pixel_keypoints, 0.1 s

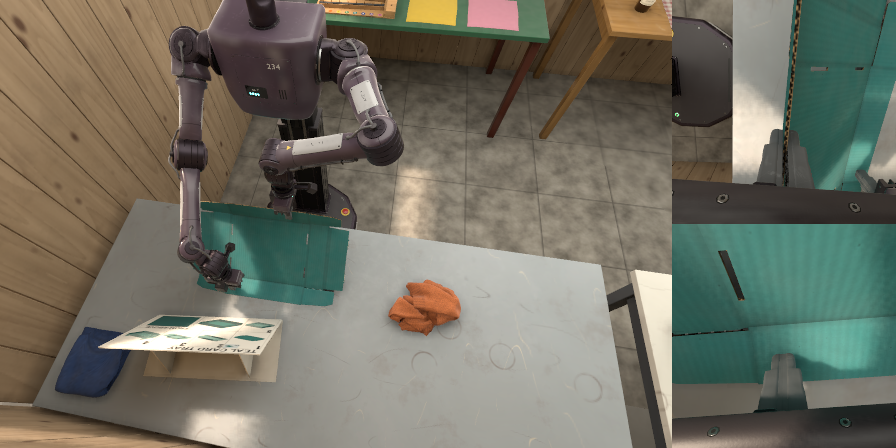R -357 216 1273, 3 47 88, 99 12 -10, 0. L -153 -30 1202, 1 55 83, -16 82 -54, 2. Base. Camera 1231, -3 -47 -88

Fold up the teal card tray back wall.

R387573505393591505401593505 L446457480450495484452482487
